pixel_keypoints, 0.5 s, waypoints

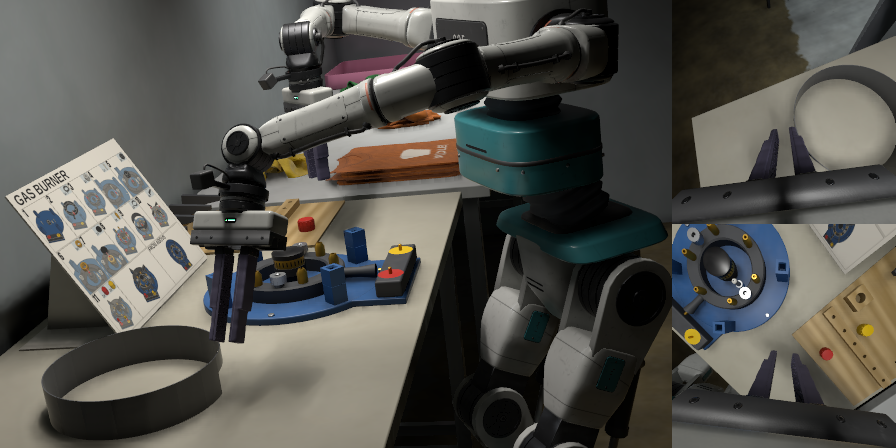R -34 -100 1942, 14 95 27, -48 -17 86, 27. L -147 148 1354, -10 98 -18, -88 0 47, 20. Base. Camera 587, -14 -95 -28

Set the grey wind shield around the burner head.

R469297560483385560472381559 L382546511359673503385675505 B500500500
